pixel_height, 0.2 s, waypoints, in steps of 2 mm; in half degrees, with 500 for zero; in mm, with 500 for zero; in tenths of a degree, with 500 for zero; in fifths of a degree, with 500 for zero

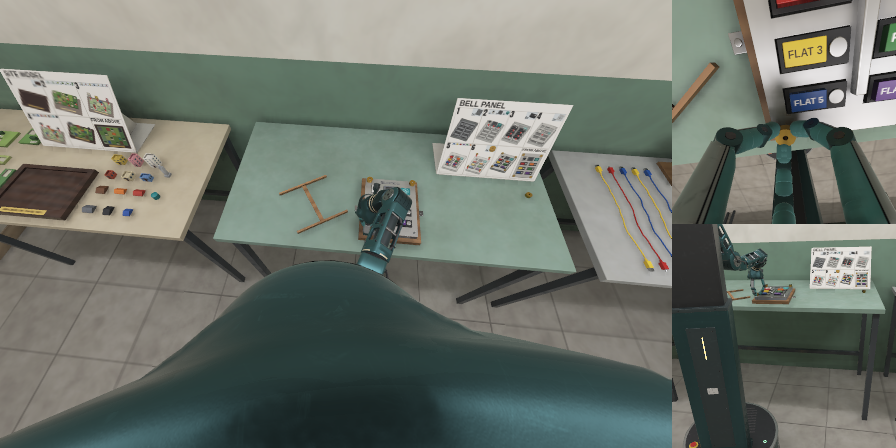R 116 795 414, 0 100 -2, 71 -1 -70, 16, tips 0 -14 152, 15 9 151, -16 9 152. Base. Head -7 62. Camera 1706, 0 88 47, 100 0 0

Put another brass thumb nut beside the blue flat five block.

R367225455501559499505t498527483i466490477m539477464 B500500500
